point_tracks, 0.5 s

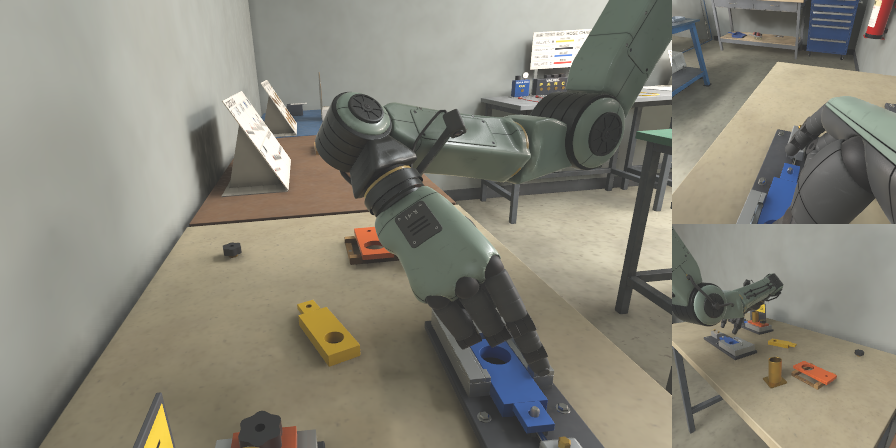R 175 101 440, 59 75 31, 4 35 -94, 62, tips 20 1 148, 20 111 150, 8 53 90, -14 48 80. Camera 351, -6 -93 -35
0: (447.4, 235.1, 0.404)
1: (492.9, 301.5, 0.479)
2: (526.9, 347.7, 0.402)
3: (0.020, 0.001, 0.148)
4: (0.020, 0.111, 0.150)
5: (0.008, 0.053, 0.090)
6: (-0.014, 0.048, 0.080)

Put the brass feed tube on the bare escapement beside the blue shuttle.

0: (486.1, 180.2, 0.448)
1: (475.1, 265.9, 0.529)
2: (510.8, 299.8, 0.452)
3: (0.019, 0.000, 0.148)
4: (0.019, 0.111, 0.150)
5: (0.008, 0.053, 0.089)
